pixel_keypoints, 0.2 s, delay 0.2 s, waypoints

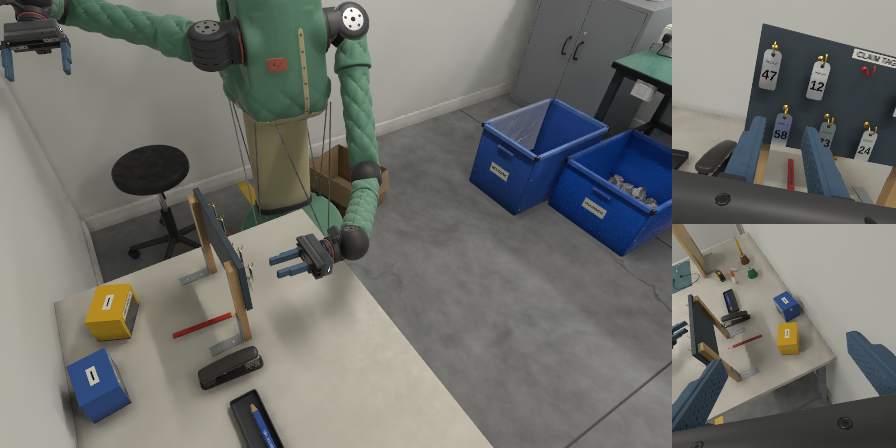R -684 -350 1016, 23 95 -21, -96 19 -18, 110. L -136 101 1045, -86 25 -45, -50 -60 62, 34. Base. Camera 985, 1 -72 -70

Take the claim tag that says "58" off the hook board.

R200205500234266500173277500 L477555513428564509438587510 B499500499
